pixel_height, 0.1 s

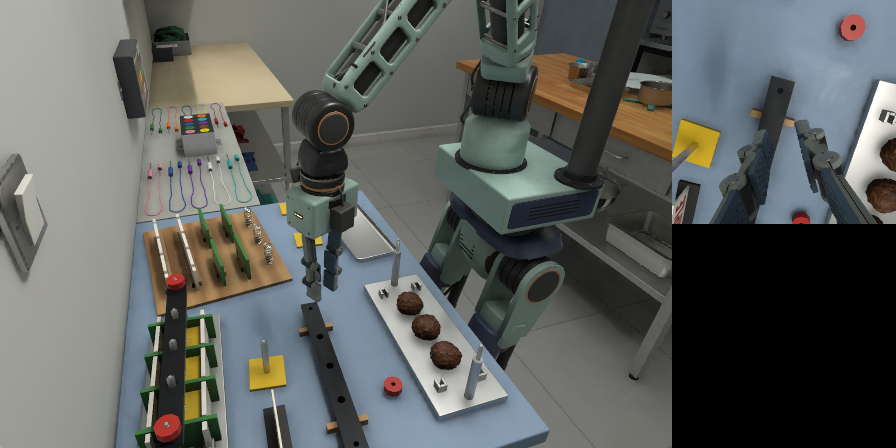R -20 483 586, -1 100 1, 69 0 72, 26. Base. Camera 586, 0 53 85, 100 -1 0

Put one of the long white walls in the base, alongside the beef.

R295272103500507500500 B500500500
